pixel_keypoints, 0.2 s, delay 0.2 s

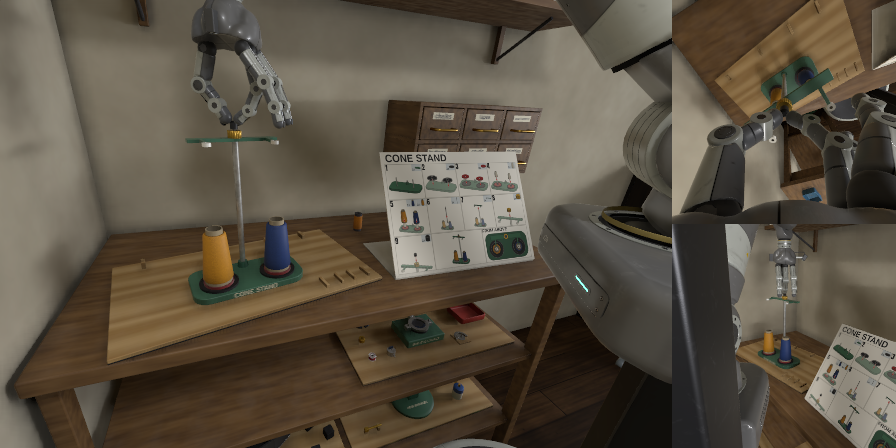R -192 -205 590, -5 92 38, 99 8 -6, 3, tips 0 -14 174, 30 96 175, 0 13 176, -30 95 175. Base. Camera 1170, 5 -92 -38

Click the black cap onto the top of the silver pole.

R391225502379334504413337499t500476501i500516491m500528501r500519489 B500500500
